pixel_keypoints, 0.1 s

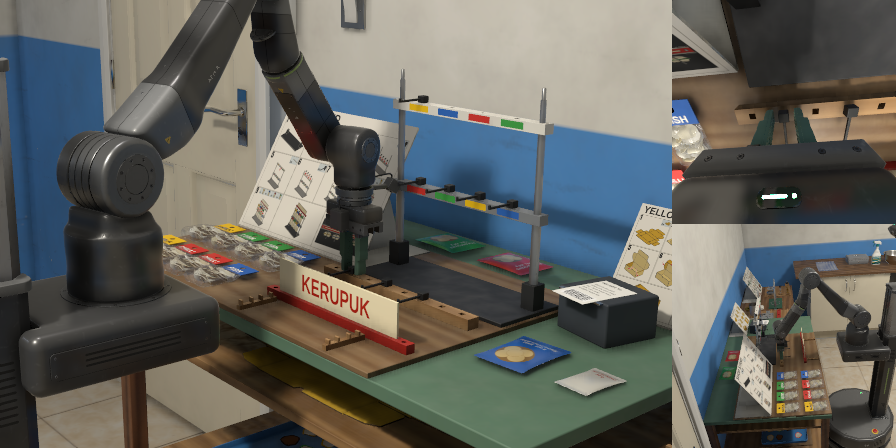R 33 78 1930, -1 97 25, 63 20 -75, 28. Base. Camera 617, 1 -97 -26

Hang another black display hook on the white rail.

R517468500512559495520563506 B500500500
